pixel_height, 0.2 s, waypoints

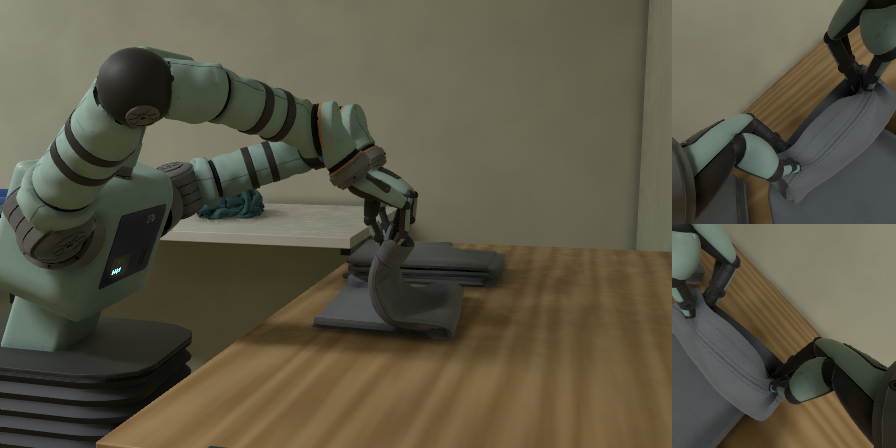R 76 194 1133, 1 99 12, 99 0 -10, 0, tips 14 33 104, 18 43 106, 3 37 103. L 99 194 1266, -4 99 -12, -96 0 27, 0, tips 13 -27 105, 18 -41 105, 3 -40 106. Base. Camera 325, 0 14 99, 100 0 0

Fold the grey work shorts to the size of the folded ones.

R384247128500500498500t504533481i496474485m501492495 L392234128500500498499t505460479i496525485m502514491
